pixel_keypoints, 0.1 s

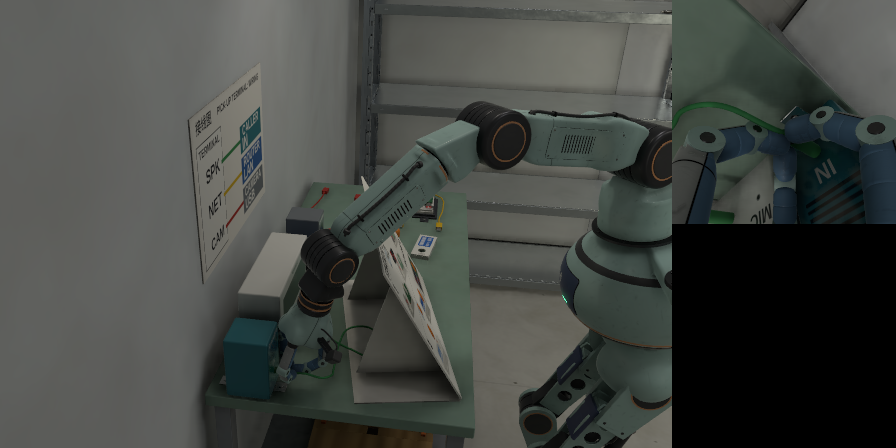R -81 267 1183, -28 84 46, -96 -23 -16, 3, tips 0 -4 133, 16 1 132, -7 5 132. Base. Camera 797, 1 -90 -44

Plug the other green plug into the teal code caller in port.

R472643498466723499445717497t500484500i504505500m490505501 B500500500
